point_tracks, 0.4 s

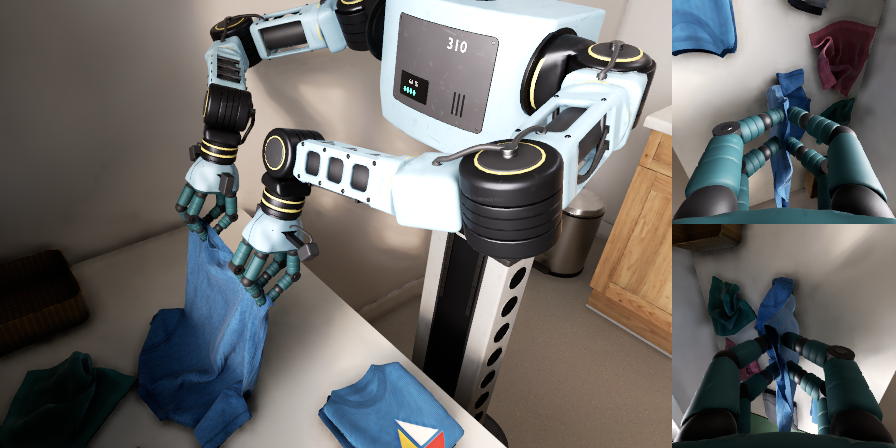R -233 9 890, -27 89 38, 75 -5 66, 0, tips 19 -11 130, 19 5 127, -19 6 128, -19 -7 129. L -115 100 763, -27 89 38, -75 5 -66, 0, tips 20 9 128, 19 -7 128, -19 -9 129, -19 7 128. Base. Camera 759, 3 -83 -56
0: (215.1, 165.1, 0.845)
1: (197.6, 228.7, 0.883)
2: (208.0, 228.0, 0.897)
3: (0.019, -0.011, 0.130)
4: (0.019, 0.005, 0.127)
5: (-0.019, 0.006, 0.128)
6: (-0.019, -0.007, 0.129)
10: (277.1, 218.9, 0.717)
11: (253.4, 290.3, 0.756)
12: (264.6, 288.5, 0.769)
13: (0.020, 0.009, 0.128)
14: (0.019, -0.007, 0.128)
15: (-0.019, -0.009, 0.129)
16: (-0.019, 0.007, 0.128)
base: (0.000, 0.000, 0.000)

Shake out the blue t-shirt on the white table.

0: (217.7, 167.1, 0.849)
1: (200.5, 230.2, 0.889)
2: (210.9, 229.5, 0.902)
3: (0.019, 0.009, 0.119)
4: (0.019, -0.018, 0.112)
5: (-0.019, -0.020, 0.111)
6: (-0.019, 0.019, 0.111)
10: (279.4, 220.6, 0.722)
11: (256.1, 291.5, 0.761)
12: (267.2, 289.6, 0.775)
13: (0.019, -0.008, 0.120)
14: (0.019, 0.018, 0.112)
15: (-0.019, 0.018, 0.112)
16: (-0.019, -0.019, 0.111)
